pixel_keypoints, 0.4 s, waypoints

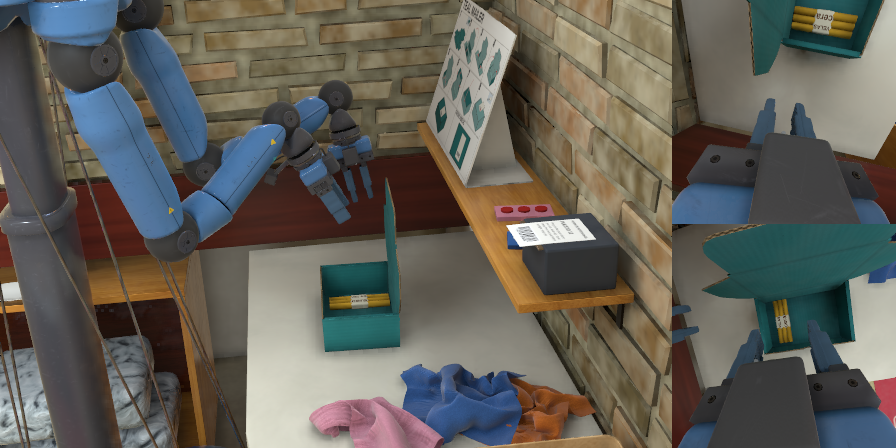R 11 -31 1778, 53 77 37, 3 42 -91, 60. L 58 -67 1945, 27 93 24, -96 25 8, 24. Base. Camera 946, -6 -91 -41

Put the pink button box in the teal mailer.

R482349441521407441522428438 L511378500 B500500500
